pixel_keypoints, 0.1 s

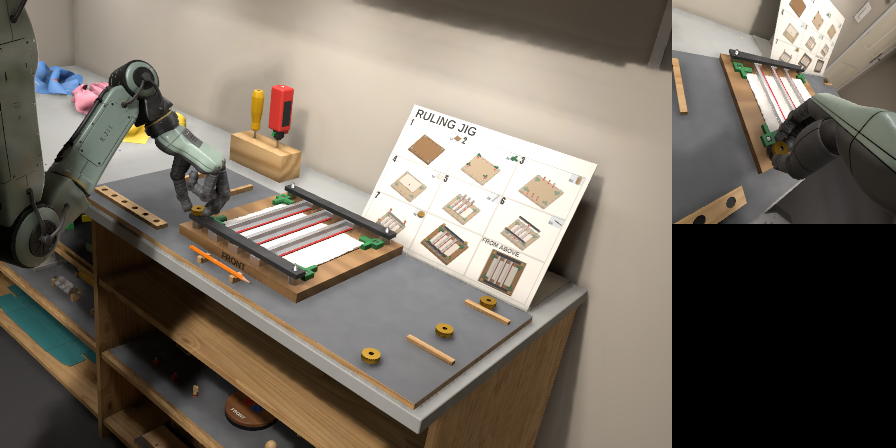R -269 -37 1351, -13 90 43, 99 14 2, 21, tips 19 36 148, 31 76 150, 8 76 150, -13 52 68. Base. Camera 1406, 12 -90 -42

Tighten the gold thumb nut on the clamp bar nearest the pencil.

R366383500355468499370470500t499500500i500500499m500501500r500500500 B500500500
